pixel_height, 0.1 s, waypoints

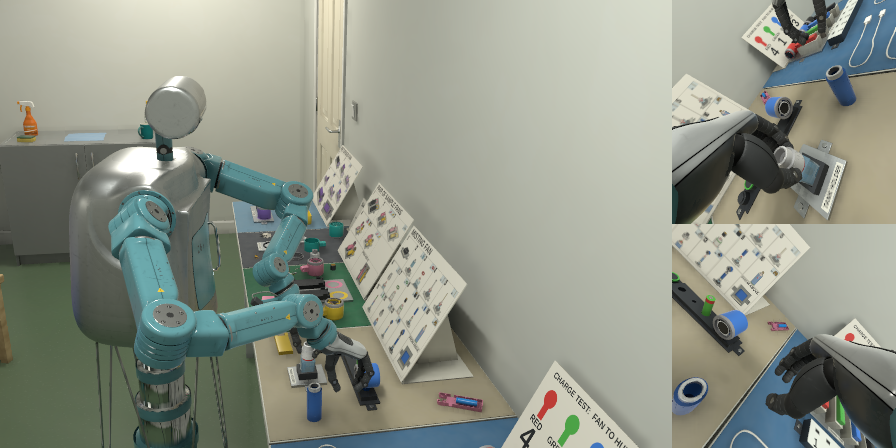R 39 787 1193, 0 100 0, 96 0 27, 28, tips 16 25 124, 24 68 125, 6 68 125. L -53 842 1425, 0 100 0, -95 0 31, 25, tips 16 -27 124, 24 -67 125, 6 -67 125. Base. Camera 920, 1 34 94, 100 -2 0

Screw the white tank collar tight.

R346384133500500500501t500499500i500500500m500501500 L307349079500566500485t503463484i497520493m499518492 B500500500
